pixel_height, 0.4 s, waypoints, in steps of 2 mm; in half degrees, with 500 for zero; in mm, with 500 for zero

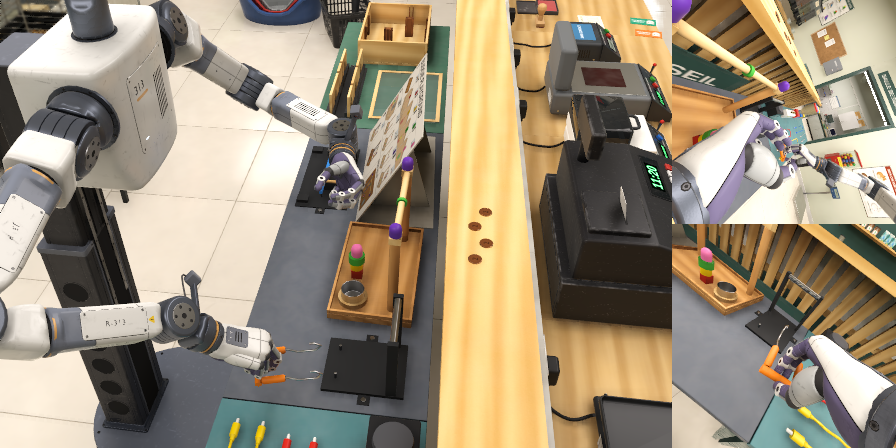R -164 1004 808, 9 98 16, 99 -10 4, 9, tips 15 34 123, 24 58 125, 7 58 125, -10 41 57, -21 41 52. L -35 847 1126, -59 -13 -79, -74 -31 60, 26, tips 15 -26 124, 23 -67 125, 6 -67 125, -10 -40 66, -22 -39 59. Camera 1887, -1 64 77, 100 2 0

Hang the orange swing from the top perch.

R275340452516488493491t502517494i499492497m499492496r500501499l500500500 L327192520500500500501t500500500i500500500m500500500r500500500l500500500
